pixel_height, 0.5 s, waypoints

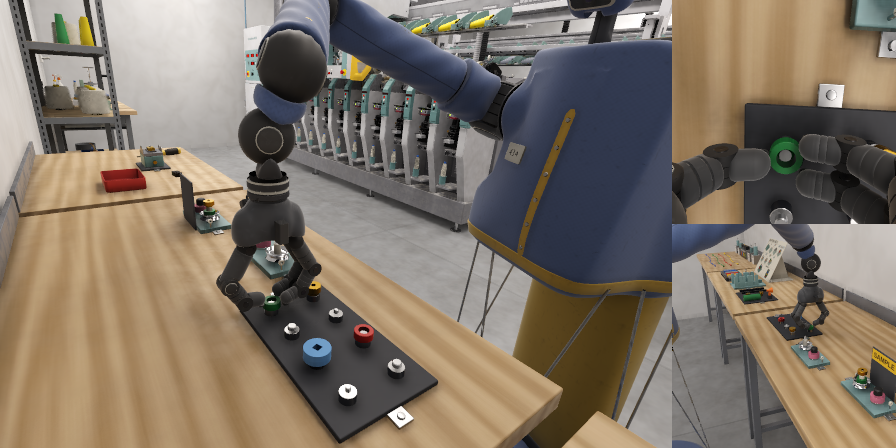R -91 335 514, 0 100 0, 82 0 57, 20, tips 0 -22 156, 15 21 158, -15 21 158. Camera 365, 2 36 93, 100 -5 0

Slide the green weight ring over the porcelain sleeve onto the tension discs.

R270301029500500500499t500503503i500498501m500498501
